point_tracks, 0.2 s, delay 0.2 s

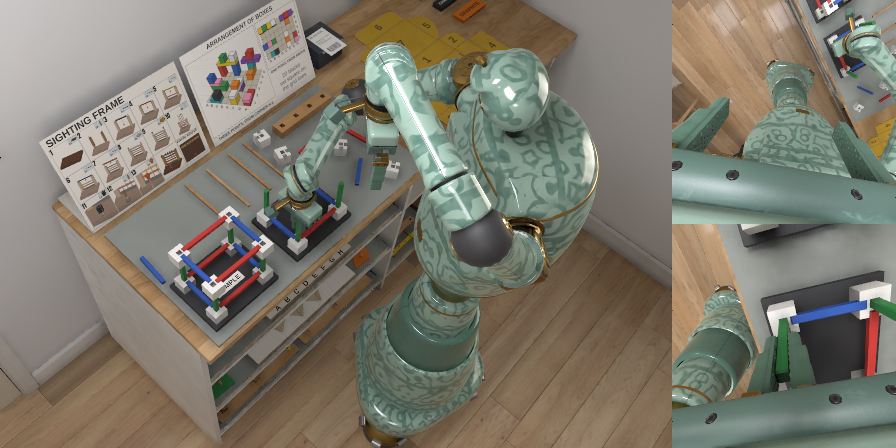R -97 6 1772, -8 55 83, -74 -60 32, 11. L 66 -120 1217, -8 55 83, -5 -84 55, 110. Base. Camera 1612, 9 -55 -83
0: (299.4, 198.7, 1.672)
1: (302.1, 228.9, 1.767)
2: (293.4, 221.8, 1.777)
10: (381.4, 109.5, 1.117)
11: (369.4, 128.1, 1.252)
12: (375.0, 185.0, 1.181)
base: (0.000, 0.000, 0.000)

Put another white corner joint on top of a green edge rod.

0: (299.5, 198.6, 1.673)
1: (304.6, 230.8, 1.765)
2: (291.2, 219.7, 1.781)
10: (381.2, 109.5, 1.117)
11: (369.2, 128.1, 1.253)
12: (374.8, 185.0, 1.181)
